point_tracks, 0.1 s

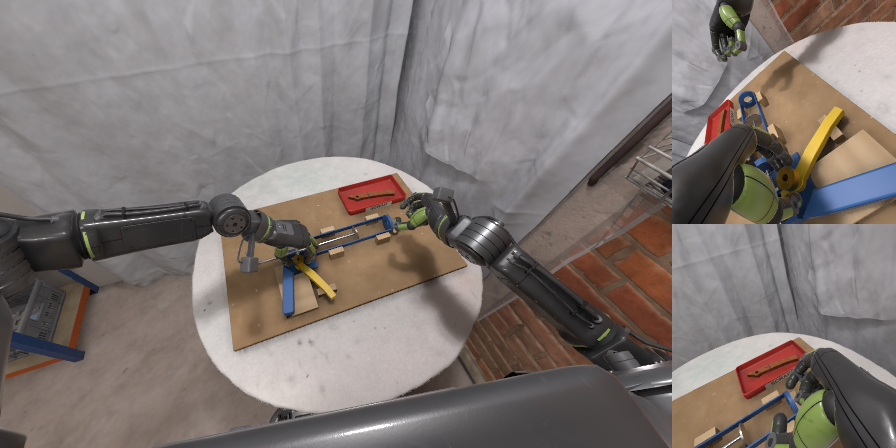R 148 -23 621, -68 16 72, 42 -71 56, 18, tips 17 24 106, 17 70 108, 6 44 74, -10 40 66, -22 39 59. L -96 89 640, -1 61 79, -95 24 -19, 32, tips 15 -23 124, 24 -70 125, 6 -70 125, -10 -41 64, -21 -39 59. Base. Head -9 52. Camera 625, 0 -61 -79
0: (444.4, 202.8, 0.535)
1: (393.5, 219.1, 0.611)
2: (398.0, 208.3, 0.632)
3: (0.017, 0.024, 0.106)
4: (0.017, 0.070, 0.108)
5: (0.006, 0.044, 0.074)
6: (-0.010, 0.040, 0.066)
7: (-0.022, 0.039, 0.059)
10: (290.6, 230.2, 0.546)
11: (286.6, 261.3, 0.635)
12: (306.9, 255.7, 0.645)
13: (0.015, -0.023, 0.124)
14: (0.024, -0.070, 0.125)
15: (0.006, -0.070, 0.125)
16: (-0.010, -0.041, 0.064)
17: (-0.021, -0.039, 0.059)
base: (0.000, 0.000, 0.000)
head: (-0.158, 0.908)

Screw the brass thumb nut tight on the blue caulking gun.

0: (444.4, 202.8, 0.535)
1: (393.4, 219.2, 0.611)
2: (398.1, 208.2, 0.632)
4: (0.016, 0.070, 0.108)
5: (0.006, 0.044, 0.073)
7: (-0.021, 0.039, 0.059)
10: (290.8, 230.5, 0.545)
11: (288.3, 263.9, 0.631)
12: (306.5, 253.8, 0.649)
14: (0.023, -0.070, 0.125)
16: (-0.010, -0.041, 0.066)
head: (-0.160, 0.907)
